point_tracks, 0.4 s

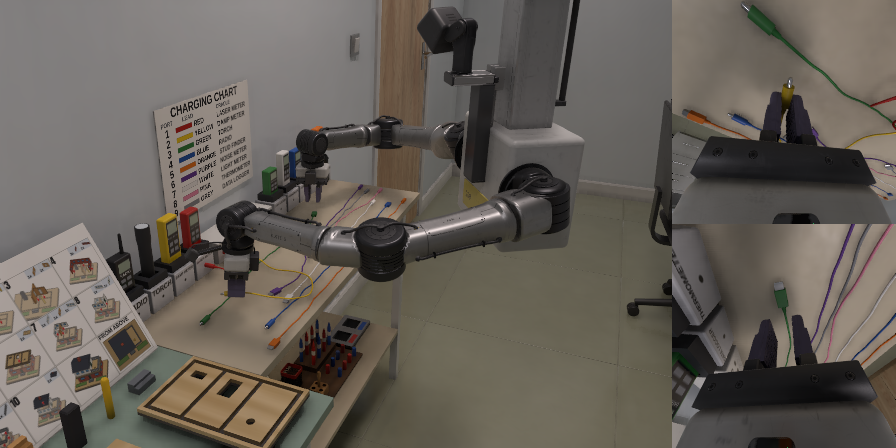R -70 -85 1904, 1 91 41, 99 5 -13, 22. L -227 150 1402, -9 91 40, -10 -40 91, 11. Base. Camera 768, 0 -91 -41
0: (311.5, 158.7, 1.856)
1: (305.6, 195.4, 1.907)
2: (319.0, 196.0, 1.902)
10: (236.9, 241.2, 1.355)
11: (235.9, 285.3, 1.416)
12: (235.3, 292.0, 1.388)
base: (0.000, 0.000, 0.000)

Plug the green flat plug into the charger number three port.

0: (311.7, 171.4, 1.876)
1: (305.9, 207.3, 1.928)
2: (319.1, 208.0, 1.922)
10: (236.7, 241.1, 1.354)
11: (235.6, 286.4, 1.411)
12: (235.2, 290.8, 1.393)
